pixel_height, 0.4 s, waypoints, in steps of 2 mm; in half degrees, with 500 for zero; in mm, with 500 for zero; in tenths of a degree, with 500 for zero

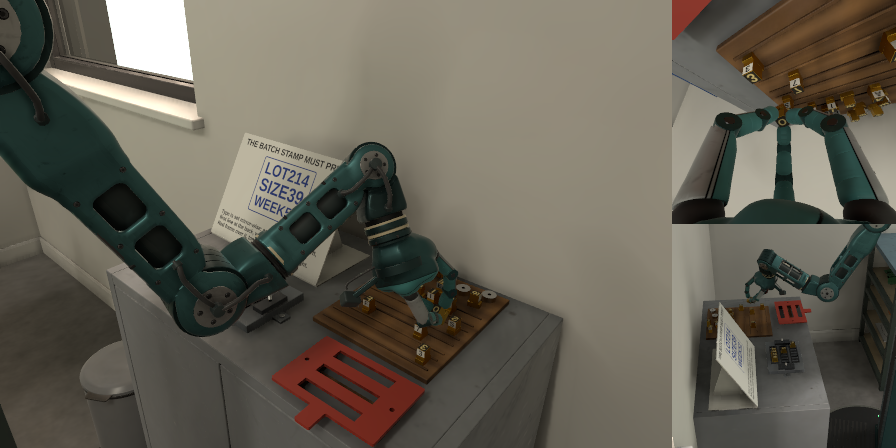R 147 449 637, 48 84 24, 8 -32 94, 13, tips 0 -17 152, 10 6 151, -14 8 153. Base. Camera 1426, 0 43 90, 100 0 0

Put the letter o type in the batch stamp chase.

R398290494552562475487t500504498i499499499m506496497 B500500500
